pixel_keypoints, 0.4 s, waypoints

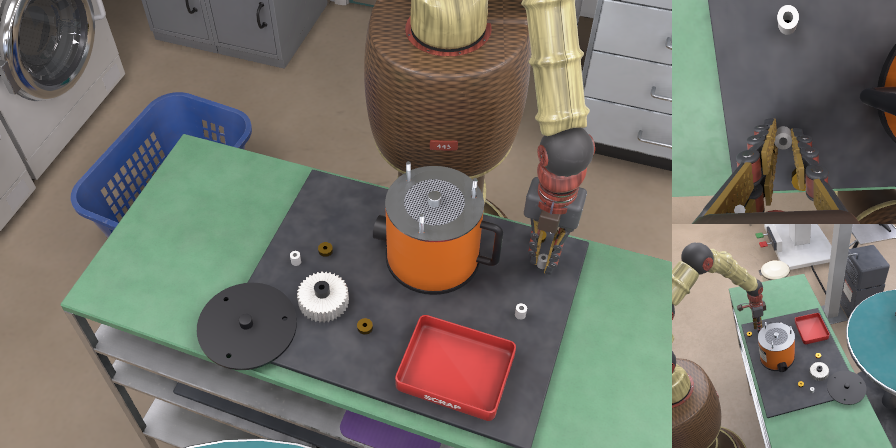R 377 59 1500, 7 63 77, -92 -26 29, 16. Base. Camera 2124, -7 -63 -78

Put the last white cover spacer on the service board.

R714485500718552499692542501 B500500500
